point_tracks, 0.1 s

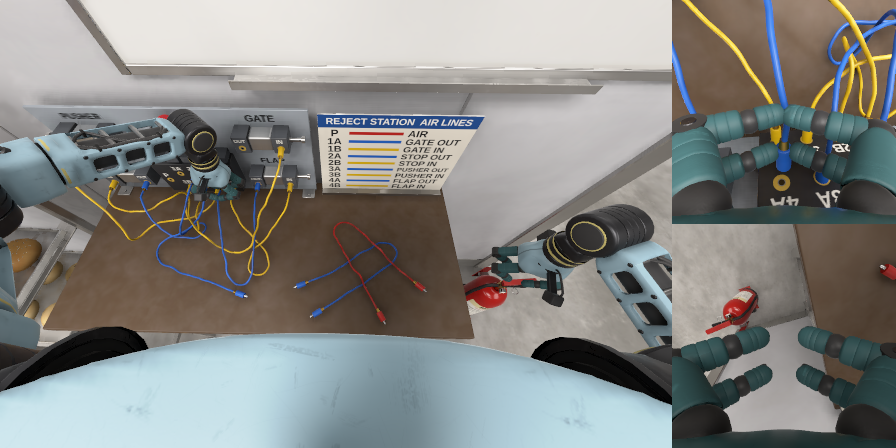R 391 113 557, 0 47 88, -95 -28 15, 20, tips 19 -18 109, 19 18 109, -19 18 109, -19 -18 109. L -310 -76 682, -14 46 88, -99 -8 -11, 0, tips 19 6 106, 19 -6 107, -19 -11 107, -19 11 107. Base. Head 1 62. Camera 676, 0 -47 -88
0: (552.3, 254.6, 0.451)
1: (520.3, 276.7, 0.554)
2: (501.5, 271.3, 0.560)
3: (0.019, -0.018, 0.109)
4: (0.019, 0.018, 0.109)
5: (-0.019, 0.018, 0.109)
6: (-0.019, -0.018, 0.109)
10: (207.1, 165.9, 0.577)
11: (217.0, 194.8, 0.681)
12: (224.7, 195.5, 0.683)
13: (0.019, 0.006, 0.106)
14: (0.019, -0.006, 0.107)
15: (-0.019, -0.011, 0.107)
16: (-0.019, 0.011, 0.107)
base: (0.000, 0.000, 0.000)
head: (0.022, 1.079)

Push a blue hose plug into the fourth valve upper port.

0: (552.2, 254.4, 0.451)
1: (520.4, 276.6, 0.554)
2: (501.3, 271.1, 0.560)
10: (208.2, 164.4, 0.577)
11: (218.0, 193.3, 0.681)
12: (225.6, 193.9, 0.684)
13: (0.018, -0.004, 0.099)
14: (0.019, 0.009, 0.093)
15: (-0.019, 0.005, 0.093)
16: (-0.019, -0.005, 0.094)
